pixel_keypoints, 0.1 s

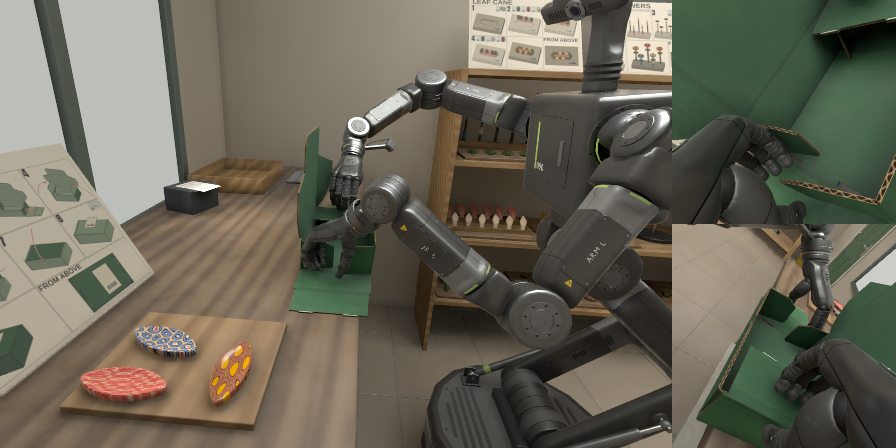R 39 -46 984, -9 97 21, -15 20 -97, 33, tips 15 22 124, 21 70 125, 4 71 125, -12 71 122, -28 73 109. L -13 91 776, -13 90 42, 79 35 -51, 34, tips 15 -22 124, 21 -72 125, 4 -71 125, -12 -72 122, -27 -74 109. Base. Camera 1167, 4 -93 -35

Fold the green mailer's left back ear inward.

R519415504517478509514484502t500500500i500500500m500503504r500500500l500500500 L498477551504559546480546540t500500500i501500501m500500500r500500500l500500500 B500500500
